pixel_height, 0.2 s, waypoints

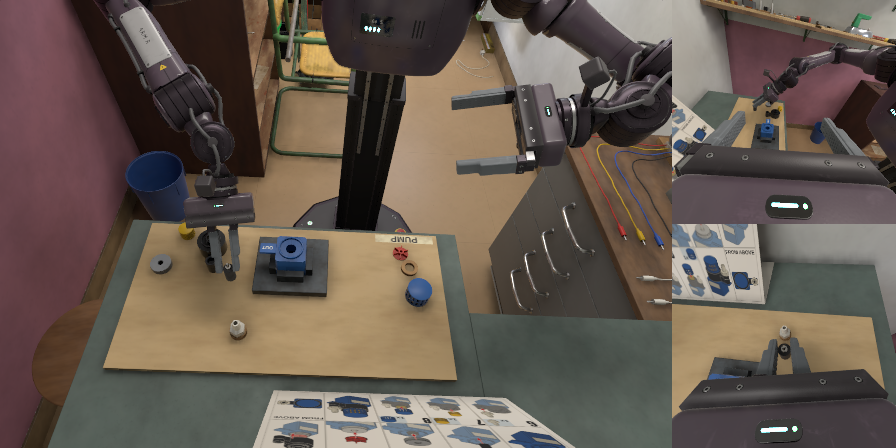R -154 639 365, 11 70 -70, -99 0 -16, 18. L 201 390 446, -95 29 10, 8 -10 99, 110. Base. Camera 783, 5 81 58, 100 -6 0

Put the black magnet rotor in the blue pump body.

R250248156500500500494 L461132393500500500500 B500500500
